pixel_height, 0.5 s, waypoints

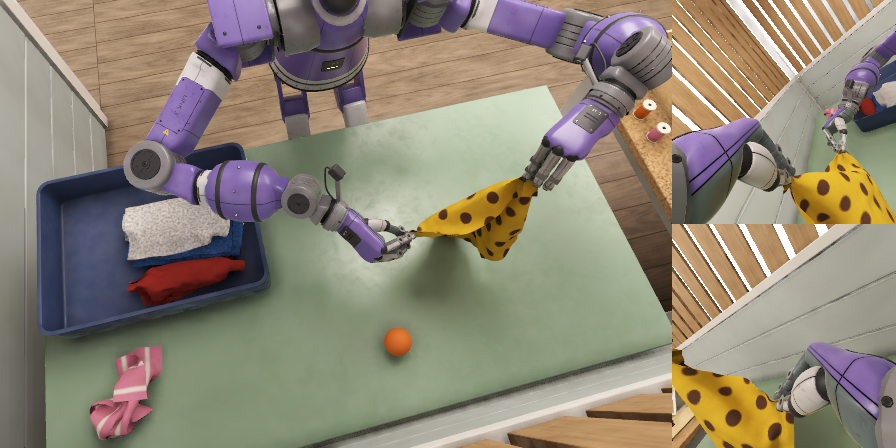R 146 822 300, 88 43 21, 26 -7 -96, 0, tips 12 42 124, 20 49 125, 2 48 126, -13 47 121. L 333 659 350, -22 92 -32, 69 37 62, 0, tips 13 -45 124, 23 -51 126, 3 -48 126, -12 -47 121. Base. Camera 1040, 1 93 37, 100 -1 0

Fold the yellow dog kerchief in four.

R410239249498500517500t506525489i499485494m502491495r500500500 L547184369510472502500t505473487i496519491m502510495r500500500 B500500500
